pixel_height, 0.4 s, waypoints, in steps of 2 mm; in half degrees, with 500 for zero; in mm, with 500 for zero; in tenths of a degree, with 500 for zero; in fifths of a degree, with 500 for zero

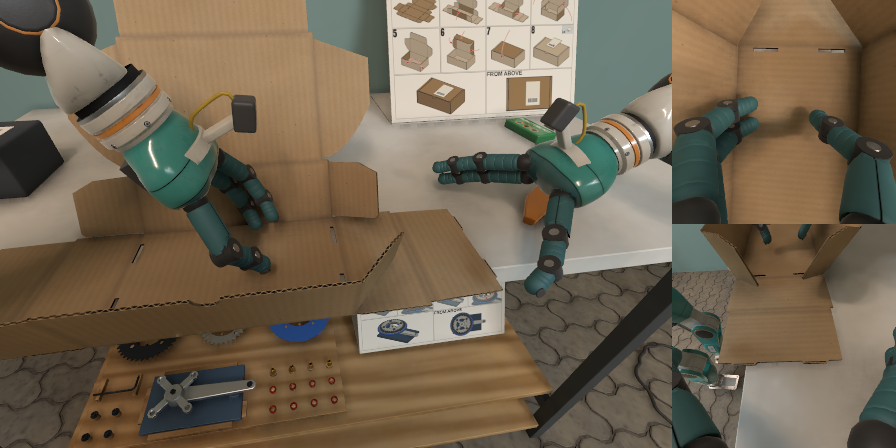R 154 233 291, -84 53 -13, -15 -1 99, 126, tips 0 -102 126, 12 102 129, -12 102 129. L -83 228 262, 44 88 14, 15 9 -99, 51, tips 0 34 146, 12 -34 147, -12 -34 146. Base. Head -8 39. Camera 1044, 0 63 78, 100 0 0

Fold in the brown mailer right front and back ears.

R467223405500501500500t500500500i500500500m500500500 L258236407500500500501t500500500i500500500m500500500 B499527501
